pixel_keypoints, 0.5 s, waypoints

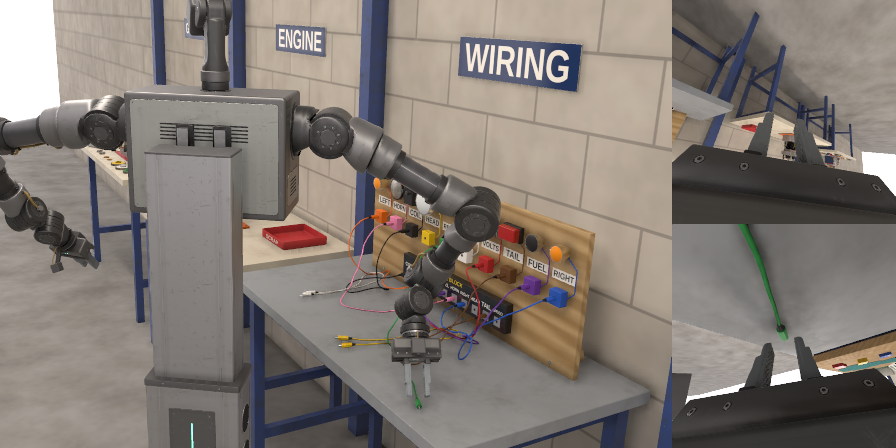R 187 382 1719, 1 91 -41, 100 2 5, 30. L -721 114 2203, 25 51 82, -92 -13 36, 30. Base. Camera 865, 3 -96 -27

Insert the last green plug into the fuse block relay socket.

R578681502570759503591758503 L232527500 B500500500
